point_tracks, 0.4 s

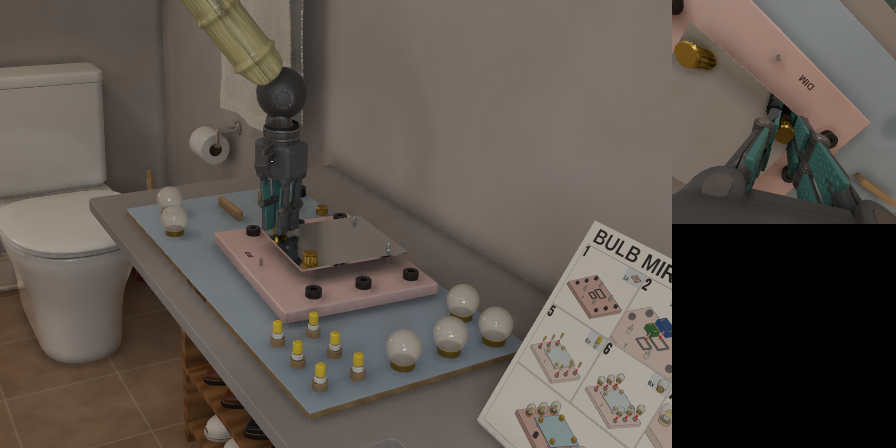R -99 -7 1502, -4 93 38, -78 -27 57, 20. Camera 652, 4 -92 -38
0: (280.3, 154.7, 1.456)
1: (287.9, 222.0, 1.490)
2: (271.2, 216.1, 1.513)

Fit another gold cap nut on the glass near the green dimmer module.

0: (279.5, 156.8, 1.460)
1: (281.0, 224.1, 1.491)
2: (276.3, 217.8, 1.518)
